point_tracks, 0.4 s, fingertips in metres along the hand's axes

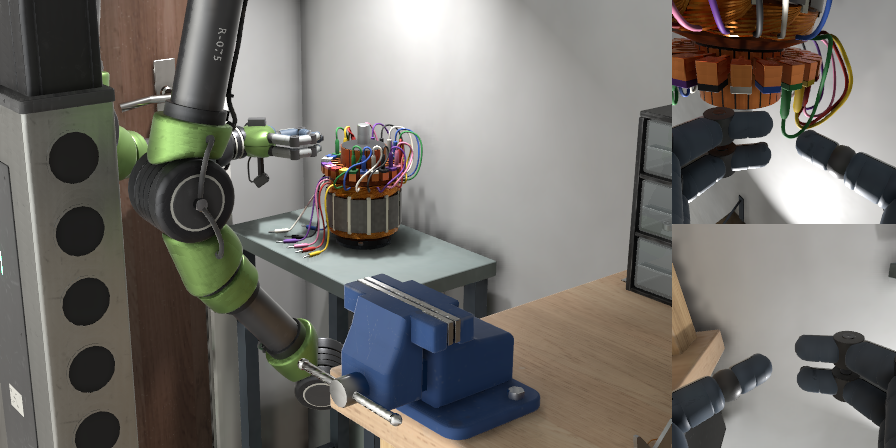R 198 173 1596, 77 -21 60, -64 -24 73, 14, tips 0 -16 130, 12 15 131, -12 15 131. L -25 -151 2017, 100 0 -8, 8 -31 95, 14, tips 0 16 130, 12 -15 130, -12 -15 131. Base. Camera 672, -1 -95 -32
0: (412.5, 368.7, 1.524)
1: (482.7, 348.5, 1.584)
2: (465.1, 340.7, 1.609)
3 thumb: (0.000, -0.016, 0.130)
4 index: (0.012, 0.015, 0.131)
5 middle: (-0.012, 0.015, 0.131)
10: (255.1, 139.8, 2.027)
11: (322.0, 137.0, 2.034)
12: (320.3, 141.6, 2.001)
13 thumb: (0.000, 0.016, 0.130)
14 index: (0.012, -0.015, 0.130)
15 middle: (-0.012, -0.015, 0.131)
base: (0.000, 0.000, 0.000)

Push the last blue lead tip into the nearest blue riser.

0: (412.5, 368.7, 1.524)
1: (482.7, 348.6, 1.584)
2: (465.1, 340.8, 1.609)
10: (252.3, 134.5, 2.033)
11: (318.8, 138.2, 2.045)
12: (316.8, 148.5, 2.018)
13 thumb: (0.000, 0.017, 0.130)
14 index: (0.012, -0.016, 0.130)
